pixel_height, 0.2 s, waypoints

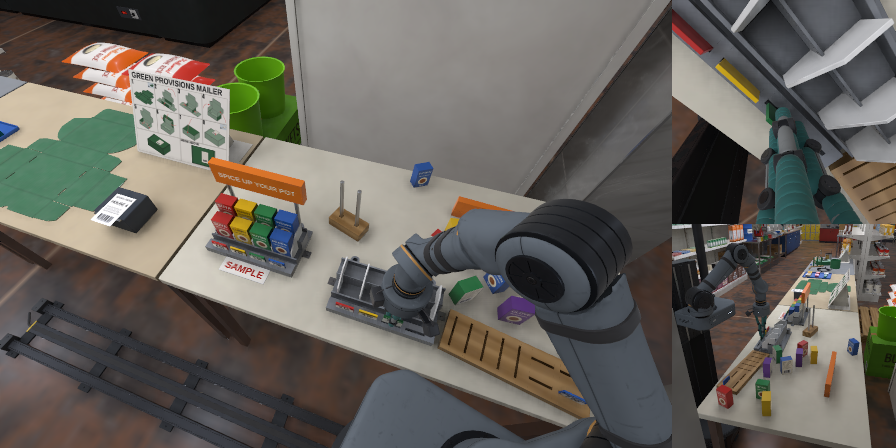R 145 755 259, 0 100 0, 32 0 95, 10. Base. Camera 816, 0 81 59, 100 0 0

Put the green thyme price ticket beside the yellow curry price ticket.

R392317061500500500498
